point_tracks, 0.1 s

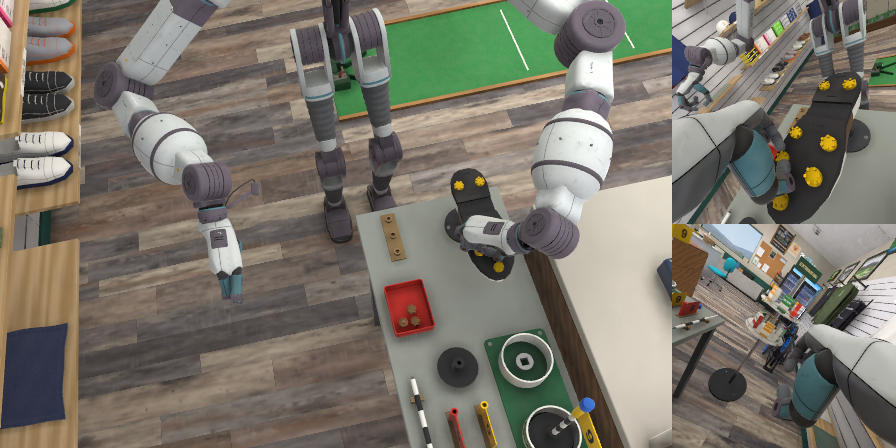R -216 148 1384, 10 77 63, 13 62 -77, 13, tips 24 35 134, 26 82 136, 9 54 93. L 328 63 1445, 3 48 88, 90 38 -24, 8, tips 24 -37 133, 27 -74 136, 9 -55 79. Base. Camera 2255, -8 -48 -88
0: (225.7, 249.8, 1.308)
1: (237.0, 284.7, 1.397)
2: (237.2, 295.2, 1.371)
3: (0.024, 0.035, 0.134)
4: (0.026, 0.082, 0.136)
5: (0.009, 0.054, 0.093)
10: (486.5, 225.6, 1.340)
11: (482.9, 252.5, 1.442)
12: (471.4, 247.8, 1.448)
13: (0.024, -0.037, 0.133)
14: (0.027, -0.074, 0.136)
15: (0.009, -0.055, 0.079)
base: (0.000, 0.000, 0.000)

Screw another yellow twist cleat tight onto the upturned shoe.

0: (225.5, 249.4, 1.308)
1: (236.9, 284.3, 1.397)
2: (237.1, 294.9, 1.372)
4: (0.025, 0.081, 0.136)
5: (0.009, 0.054, 0.092)
10: (485.3, 225.7, 1.339)
11: (480.3, 252.1, 1.442)
12: (473.6, 246.6, 1.450)
13: (0.025, -0.045, 0.130)
14: (0.028, -0.067, 0.131)
